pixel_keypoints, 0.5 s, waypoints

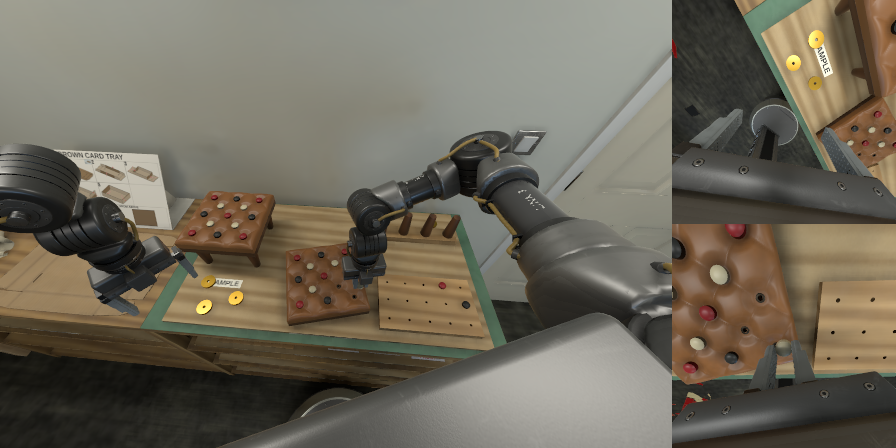R 73 176 692, 0 66 75, 99 -9 8, 22. L -367 140 497, 0 66 75, 71 -53 46, 110. Base. Head -16 49. Camera 750, 0 -66 -75

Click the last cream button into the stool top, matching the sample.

R503548530499581528505581525 L290550500 B500500500
